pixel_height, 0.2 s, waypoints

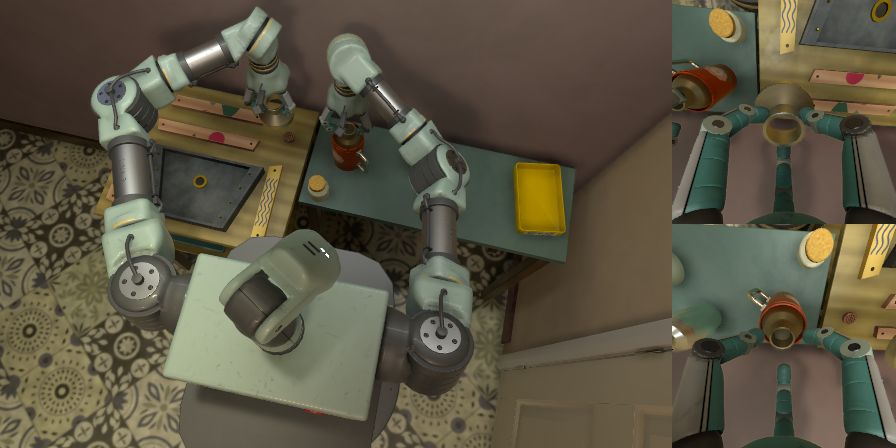R 13 1050 599, 0 100 0, -75 0 66, 51, tips 0 -34 147, 29 16 147, -29 17 147. L -157 1018 633, 0 100 0, -94 0 -35, 39, tips 0 27 145, 24 -13 146, -23 -14 145. Base. Camera 1238, -1 95 31, 100 1 0

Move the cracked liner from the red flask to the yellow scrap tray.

R347121188501500500501t500500499i500500499m500500500 L274102221501499500485t500472485i465521475m534521477 B500500500
